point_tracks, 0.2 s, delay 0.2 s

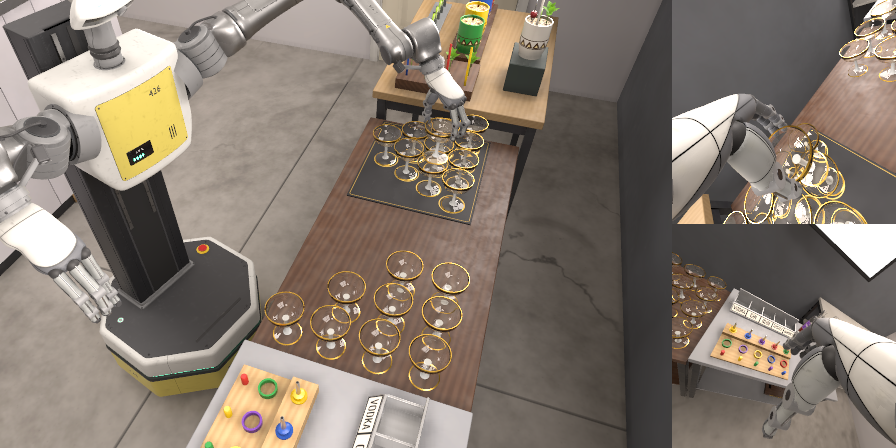R -386 92 802, 0 69 72, 82 41 -40, 104, tips 9 -10 133, 25 112 135, 7 113 135, -11 113 131. L 274 -254 1376, 0 70 72, -71 -50 48, 79, tips 11 -4 134, 26 -98 135, 7 -99 135, -11 -47 60. Base. Camera 1043, 0 -69 -72
0: (51.7, 229.7, 0.716)
1: (57.8, 265.7, 0.827)
2: (108.8, 302.6, 0.777)
3: (0.009, -0.010, 0.133)
4: (0.025, 0.112, 0.135)
5: (0.007, 0.113, 0.135)
6: (-0.011, 0.113, 0.131)
10: (446.7, 85.8, 1.290)
11: (424.5, 118.5, 1.400)
12: (455.1, 134.2, 1.352)
13: (0.011, -0.004, 0.134)
14: (0.026, -0.098, 0.135)
15: (0.007, -0.099, 0.135)
16: (-0.011, -0.047, 0.060)
base: (0.000, 0.000, 0.000)

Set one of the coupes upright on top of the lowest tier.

0: (51.8, 229.8, 0.716)
1: (57.8, 265.7, 0.827)
2: (108.8, 302.6, 0.777)
10: (463.8, 68.4, 1.348)
11: (443.0, 102.4, 1.454)
12: (469.5, 113.8, 1.416)
13: (0.010, -0.016, 0.134)
14: (0.025, -0.093, 0.136)
15: (0.007, -0.093, 0.135)
